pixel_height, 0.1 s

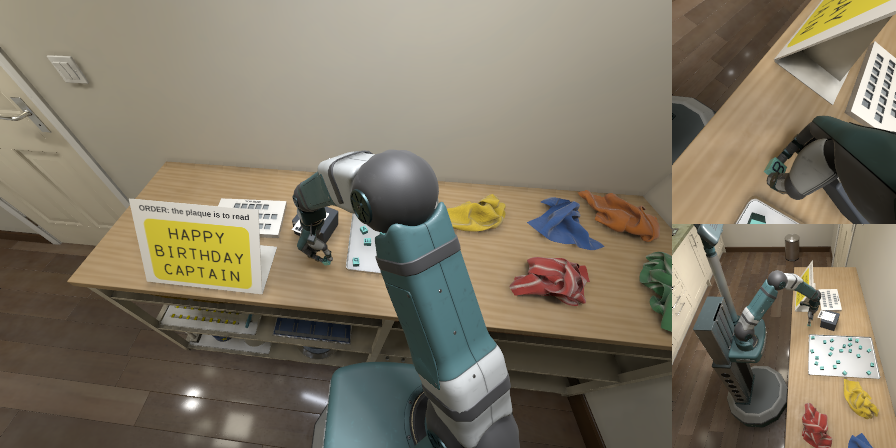R -33 688 435, 59 79 -18, -76 62 21, 7, tips 16 31 124, 16 61 125, 7 45 63. Base. Camera 747, 0 77 64, 100 0 0

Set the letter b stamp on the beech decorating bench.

R318263037497490499493t501509498i501490497m500500500 B500500500
